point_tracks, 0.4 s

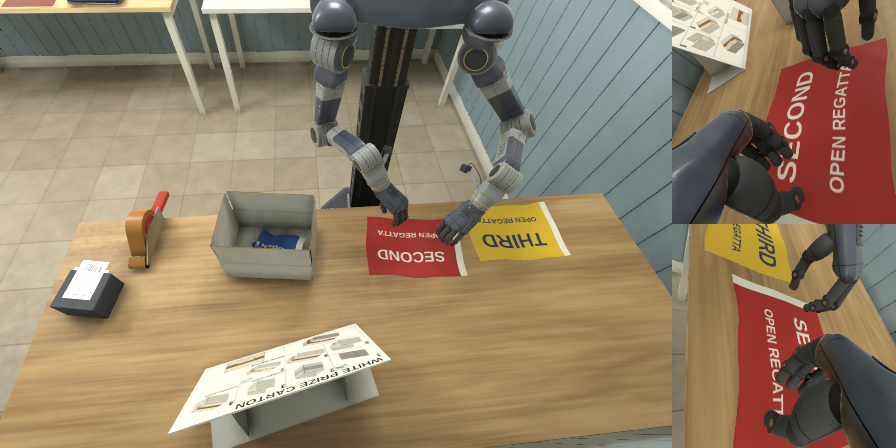R 184 -34 1073, -4 54 84, 86 45 -25, 32, tips 15 23 125, 21 70 125, 4 70 125, -13 71 122, -28 72 109. L 355 26 1034, -3 54 84, 83 -46 32, 32, tips 16 -23 124, 21 -70 125, 4 -70 125, -12 -71 122, -28 -72 109. Base. Camera 1745, 3 -54 -84
0: (397.7, 190.0, 0.973)
1: (383.4, 209.2, 1.080)
2: (397.5, 216.1, 1.067)
3: (0.015, 0.023, 0.125)
4: (0.021, 0.070, 0.125)
5: (0.004, 0.070, 0.125)
6: (-0.013, 0.071, 0.122)
7: (-0.028, 0.072, 0.109)
10: (459.4, 209.7, 0.932)
11: (451.9, 227.4, 1.042)
12: (440.3, 235.0, 1.025)
13: (0.016, -0.023, 0.124)
14: (0.021, -0.070, 0.125)
15: (0.004, -0.070, 0.125)
16: (-0.012, -0.071, 0.122)
17: (-0.028, -0.072, 0.109)
base: (0.000, 0.000, 0.000)

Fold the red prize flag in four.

0: (407.6, 189.3, 0.971)
1: (391.9, 210.2, 1.074)
2: (407.3, 214.2, 1.068)
10: (454.6, 222.5, 0.901)
11: (448.7, 241.3, 1.007)
12: (433.8, 245.7, 0.996)
13: (0.015, -0.023, 0.124)
16: (-0.012, -0.070, 0.122)
